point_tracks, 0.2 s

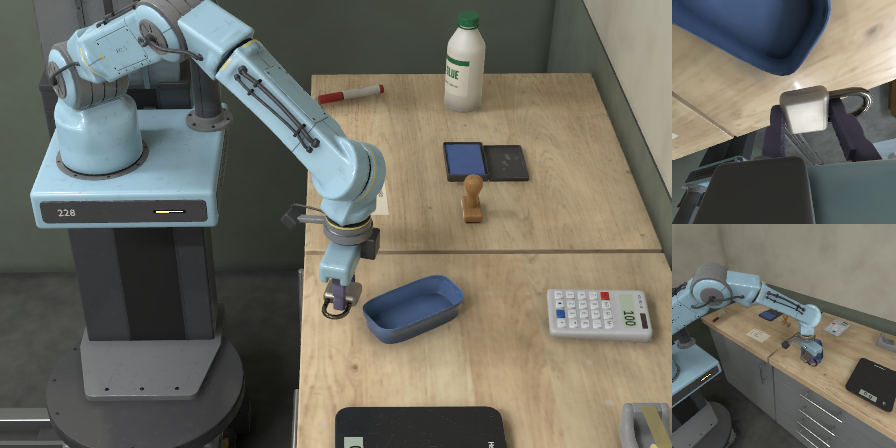R 18 84 1554, 0 81 59, -27 57 -78, 41. Camera 1051, -1 -81 -59
0: (347.3, 213.6, 1.483)
1: (352.4, 267.9, 1.577)
2: (341.5, 293.5, 1.530)

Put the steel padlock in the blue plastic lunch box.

0: (387.1, 212.5, 1.491)
1: (394.0, 270.3, 1.579)
2: (374.9, 288.4, 1.544)
